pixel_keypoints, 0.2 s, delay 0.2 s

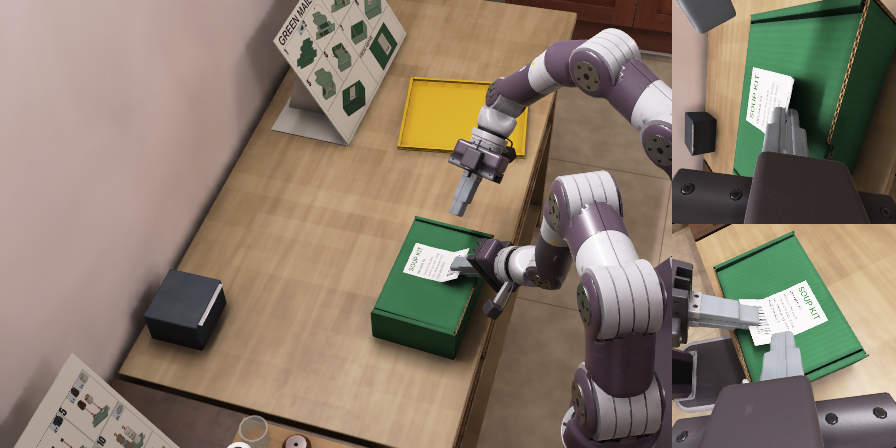R 228 -28 1777, -39 91 12, -80 -40 46, 0. L 231 78 1765, -56 3 83, 63 66 40, 0. Base. Camera 1489, -7 -66 -75

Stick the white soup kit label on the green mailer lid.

R625447500 L668561500624565499620557501 B500500500
